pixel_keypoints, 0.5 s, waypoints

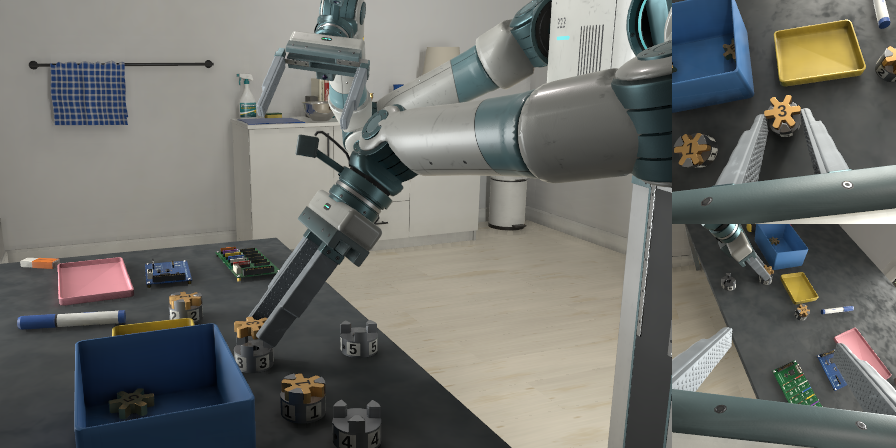R -53 -180 1100, -25 81 -53, -97 -18 19, 128. L -81 116 786, -59 81 1, -30 -22 93, 43. Camera 345, 0 -97 -23

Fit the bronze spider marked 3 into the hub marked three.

R486258500 L490540504426651501436679508
